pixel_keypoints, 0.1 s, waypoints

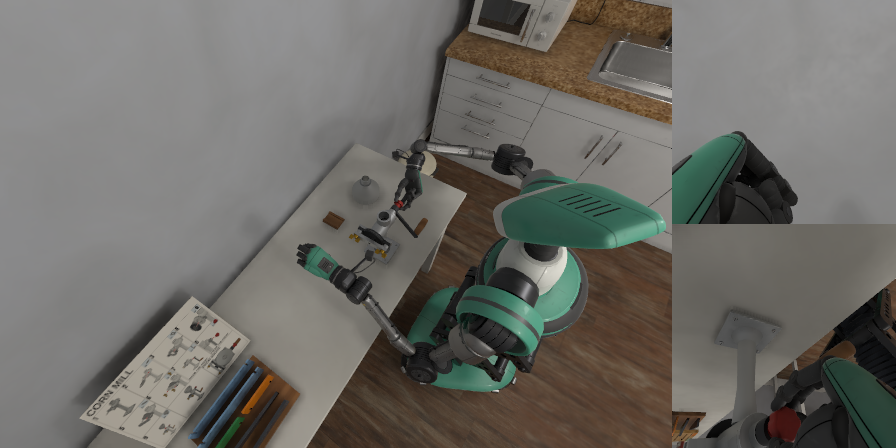R 233 -82 1256, -60 73 -35, 47 66 59, 24, tips 11 29 124, 24 64 125, 6 71 126, -10 42 56, -22 42 51. L -96 74 1043, -56 -22 80, 59 57 57, 0, tips 21 -44 80, 17 -48 124, 6 -44 75, -10 -40 66, -22 -39 59. Base. Camera 1257, -9 -51 -86

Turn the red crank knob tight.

R577434497559462500562470493t507521494i498490497m499487495r500500500l501500501 L490551498472536498468531498t501499501i500501500m500500501r500500500l500501501 B500500500
